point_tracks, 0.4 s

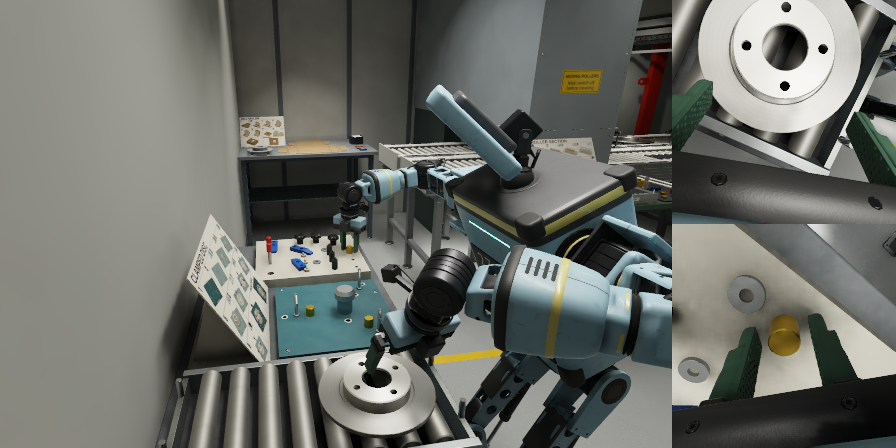R 50 87 1527, 1 94 34, 86 16 -48, 40. L 112 224 709, -17 70 70, 91 -15 38, 110. Base. Camera 622, -1 -94 -34
0: (348.6, 215.9, 1.486)
1: (341.5, 245.3, 1.542)
2: (355.9, 248.4, 1.513)
10: (423.3, 316.3, 0.626)
11: (432.4, 344.6, 0.734)
12: (367.0, 365.1, 0.685)
base: (0.000, 0.000, 0.000)

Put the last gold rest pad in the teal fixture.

0: (348.7, 216.2, 1.487)
1: (345.1, 246.3, 1.535)
2: (352.3, 247.9, 1.521)
